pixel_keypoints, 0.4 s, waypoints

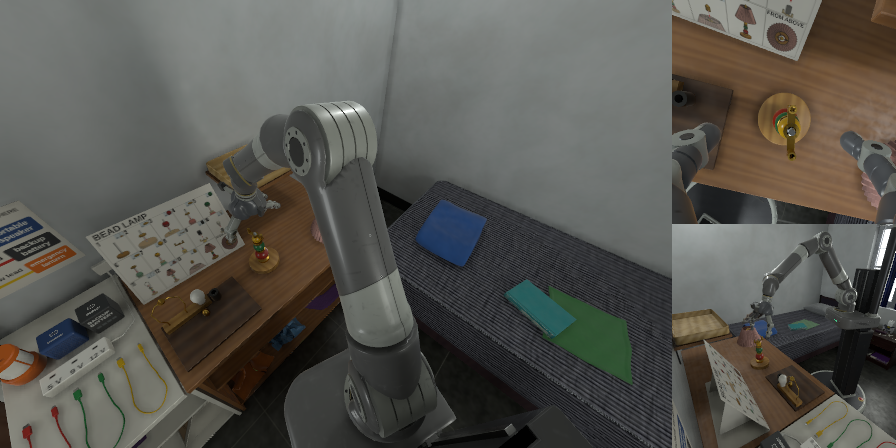R -309 1 880, -25 52 82, 51 -65 56, 117, tips 0 -74 176, 30 124 157, 0 66 178, -30 124 157. Base. Camera 1649, 0 -69 -73

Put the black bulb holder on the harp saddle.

R394481478390533477406499469t500513499i500500500m500479500r500500500 B500500500
